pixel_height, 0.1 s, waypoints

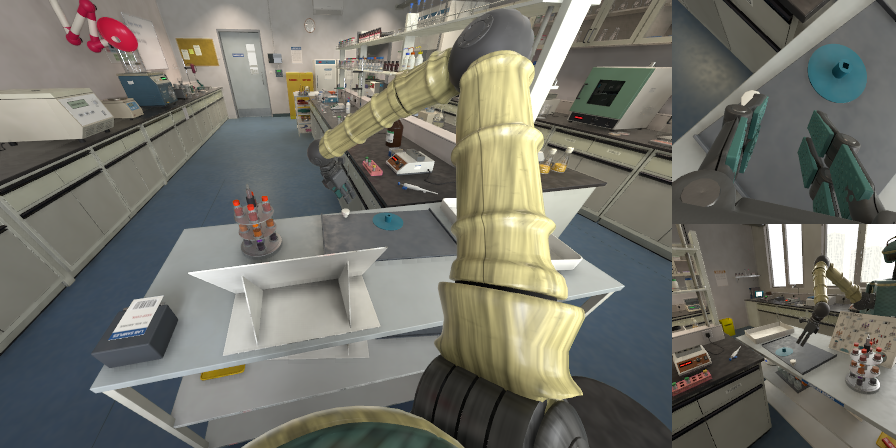R 39 443 817, 40 86 33, 64 0 -77, 44. Base. Head -37 36. Camera 607, 0 59 81, 100 0 0

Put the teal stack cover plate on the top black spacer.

R361198135497509504500 B501500500 E504500
